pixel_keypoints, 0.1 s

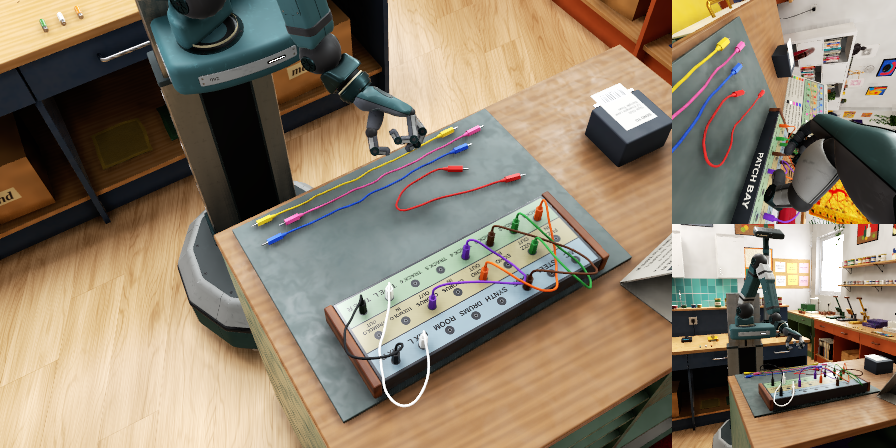R 116 -126 1304, 15 97 20, 99 -14 -7, 15, tips 17 26 106, 17 68 107, 6 44 73. Base. Camera 1147, -7 -58 -81

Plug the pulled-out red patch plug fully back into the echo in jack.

R557291477555387497576384491t500499500i500500500m500500501 B500500500
